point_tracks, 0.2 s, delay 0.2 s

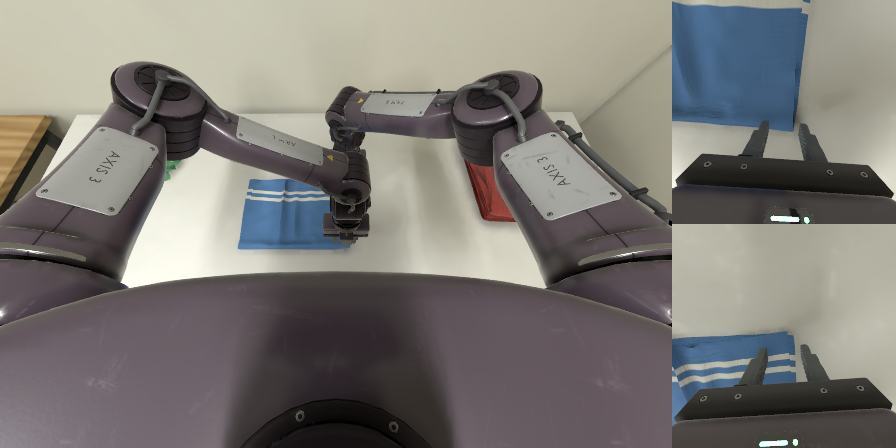R 25 -142 790, -1 35 93, 100 0 1, 47. L 24 42 707, -1 40 91, 100 0 1, 42. Base. Head 0 66. Camera 1508, 0 -40 -92
0: (344.9, 154.6, 0.677)
1: (332.4, 177.8, 0.789)
2: (353.5, 177.9, 0.790)
10: (345.3, 220.2, 0.597)
11: (354.4, 237.9, 0.707)
12: (332.3, 237.8, 0.707)
base: (0.000, 0.000, 0.000)
head: (0.001, 1.152)

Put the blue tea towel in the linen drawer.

0: (343.7, 159.0, 0.702)
1: (331.9, 182.3, 0.811)
2: (351.6, 182.5, 0.813)
10: (344.3, 226.1, 0.620)
11: (352.6, 242.3, 0.731)
12: (331.2, 242.3, 0.729)
